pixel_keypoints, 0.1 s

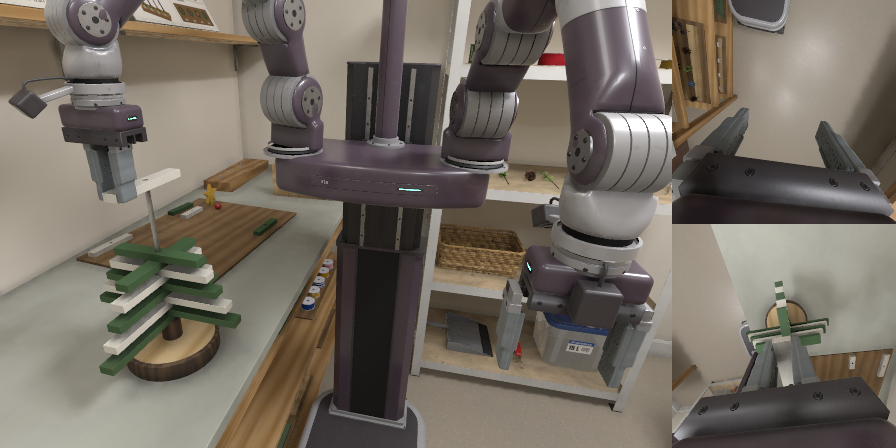R -322 -48 571, -3 92 39, -97 -12 22, 23. L 234 146 414, -2 92 39, 98 10 -19, 94. Base. Camera 531, 2 -92 -39

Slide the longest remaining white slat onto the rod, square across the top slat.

R266332505288457509277456500 L748555500776716500661689500 B500500500
